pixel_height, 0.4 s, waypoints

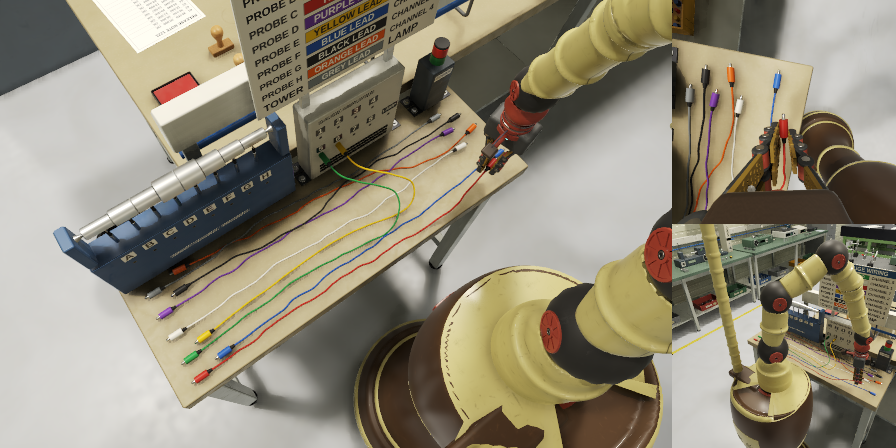R 364 903 542, 4 100 5, 75 0 -66, 12. Camera 986, 2 92 40, 100 -2 0

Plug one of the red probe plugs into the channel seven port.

R469149149499450500488
